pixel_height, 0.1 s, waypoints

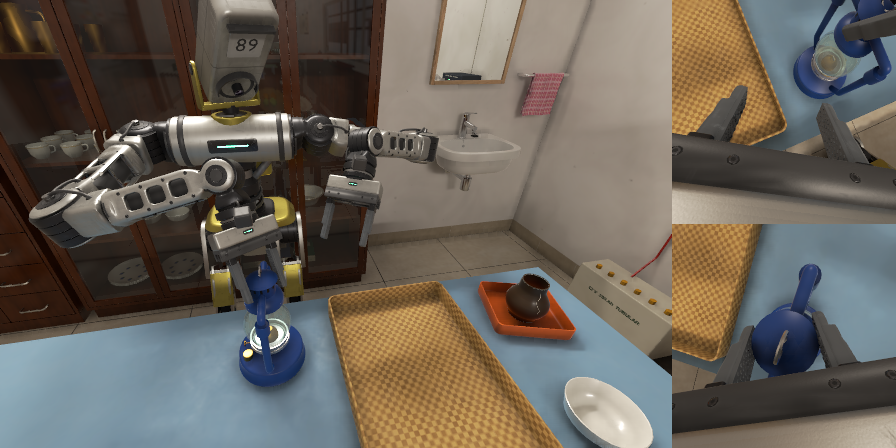R -125 378 405, 32 87 -38, -77 0 -64, 56. L 19 342 520, -22 76 -61, -94 0 35, 73. Base. Camera 581, 0 51 86, 100 -1 0

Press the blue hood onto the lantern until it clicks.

R264296182502500503490 L343237237501500500500 B500500500
